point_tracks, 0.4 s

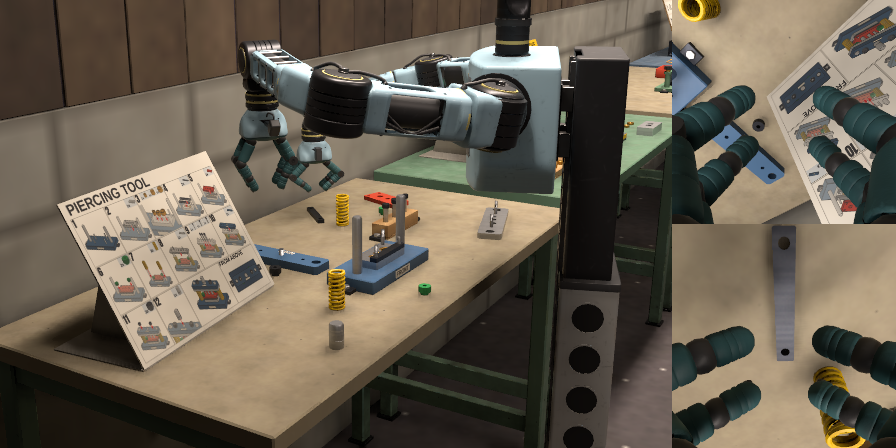R -51 -78 2246, 2 96 28, 97 -10 24, 28, tips 19 -22 109, 19 22 109, -19 22 109, -19 -22 109. L -130 -80 1655, 1 95 30, -95 11 -30, 34, tips 19 25 131, 19 -25 131, -19 -25 131, -19 25 131. Base. Camera 665, -1 -95 -30
0: (312.9, 144.3, 2.212)
1: (304.9, 192.5, 2.240)
2: (323.8, 190.8, 2.252)
3: (0.019, -0.022, 0.109)
4: (0.019, 0.022, 0.109)
5: (-0.019, 0.022, 0.109)
6: (-0.019, -0.022, 0.109)
10: (261.7, 114.7, 1.619)
11: (249.8, 180.8, 1.647)
12: (278.4, 178.1, 1.663)
13: (0.019, 0.025, 0.131)
14: (0.019, -0.025, 0.131)
15: (-0.019, -0.025, 0.131)
16: (-0.019, 0.025, 0.131)
base: (0.000, 0.000, 0.000)

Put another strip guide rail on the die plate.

0: (313.0, 153.9, 2.225)
1: (304.6, 201.5, 2.254)
2: (323.3, 199.9, 2.266)
10: (261.9, 114.7, 1.618)
11: (249.9, 180.9, 1.646)
12: (278.7, 178.1, 1.662)
13: (0.019, 0.025, 0.132)
